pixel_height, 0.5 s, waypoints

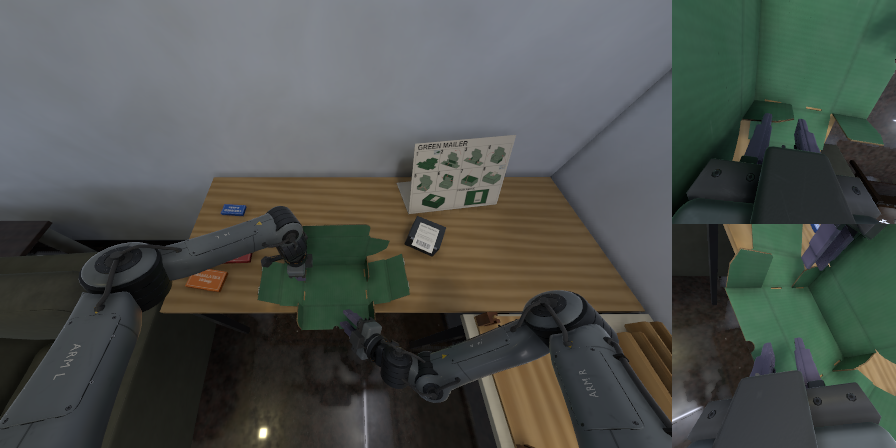R 34 764 132, -54 58 62, 24 -60 76, 30. L -119 743 279, 1 100 1, 2 1 -100, 35. Base. Head 0 57. Camera 828, 0 84 54, 100 0 0

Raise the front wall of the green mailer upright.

R348335021556490473496 L301272082499500500499 E501500
